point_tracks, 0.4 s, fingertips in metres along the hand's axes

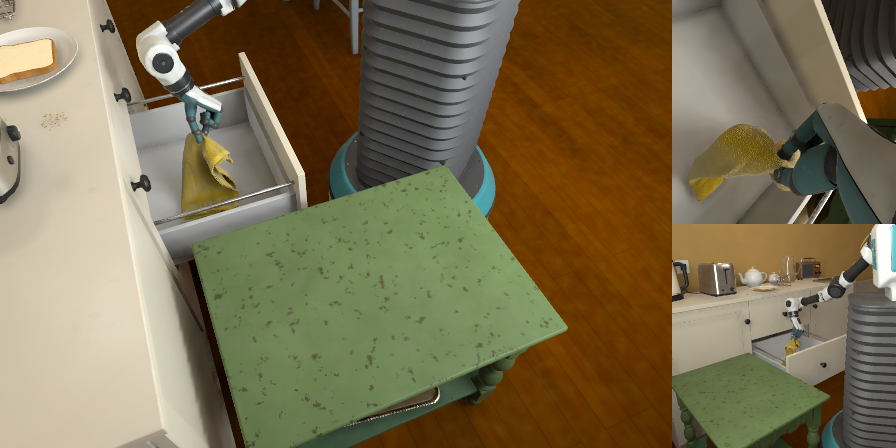R -328 -217 1183, -12 86 50, 76 -24 60, 0, tips 9 35 125, 17 49 125, 6 45 63, -10 43 56, -22 42 51. Camera 1383, 0 -60 -80
0: (201.2, 86.3, 1.123)
1: (198.3, 135.5, 1.177)
2: (205.8, 134.5, 1.189)
3 thumb: (0.009, 0.035, 0.125)
4 index: (0.017, 0.049, 0.125)
5 middle: (0.006, 0.045, 0.063)
6 ring: (-0.010, 0.043, 0.056)
7 little: (-0.022, 0.042, 0.051)

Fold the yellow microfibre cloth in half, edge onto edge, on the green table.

0: (204.6, 88.4, 1.173)
1: (202.8, 135.2, 1.230)
2: (209.4, 133.6, 1.243)
3 thumb: (0.016, 0.049, 0.120)
4 index: (0.020, 0.035, 0.119)
5 middle: (0.006, 0.044, 0.063)
6 ring: (-0.010, 0.042, 0.056)
